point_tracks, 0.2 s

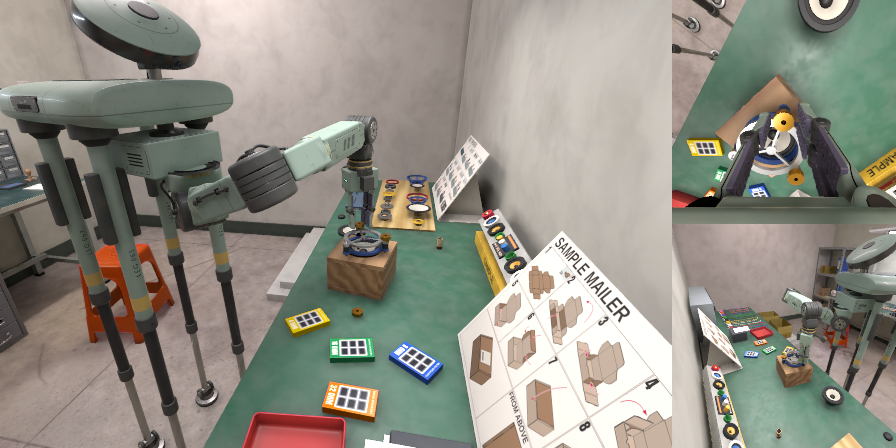R 65 -10 965, 1 92 39, 89 -19 41, 34. Base. Camera 533, -2 -92 -40
0: (358.9, 177.5, 0.918)
1: (349.9, 221.3, 0.954)
2: (366.7, 217.8, 0.976)
base: (0.000, 0.000, 0.000)

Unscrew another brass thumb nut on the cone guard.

0: (358.9, 177.5, 0.918)
1: (348.6, 219.6, 0.966)
2: (368.0, 219.4, 0.965)
